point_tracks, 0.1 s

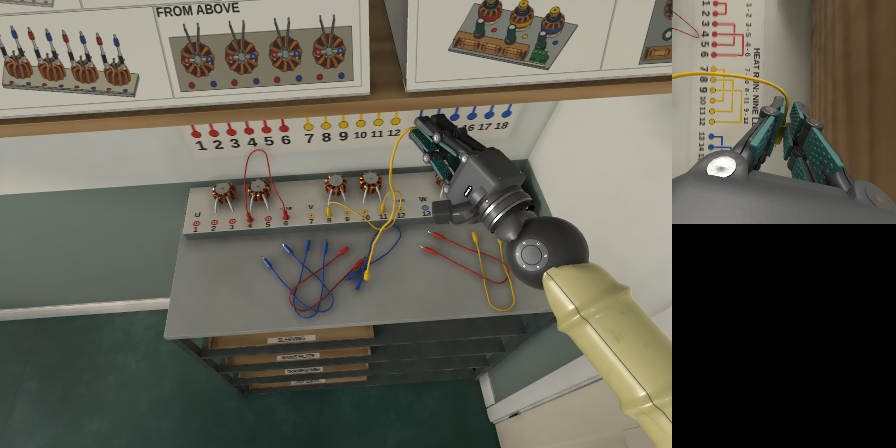R 140 -135 588, -46 -73 50, 21 -63 -74, 11. Base. Camera 965, -3 -54 -84
0: (483.7, 187.2, 0.529)
1: (426.6, 138.8, 0.600)
2: (434.7, 121.9, 0.577)
base: (0.000, 0.000, 0.000)

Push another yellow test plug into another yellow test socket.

0: (483.9, 187.2, 0.529)
1: (427.3, 137.7, 0.598)
2: (434.4, 122.9, 0.578)
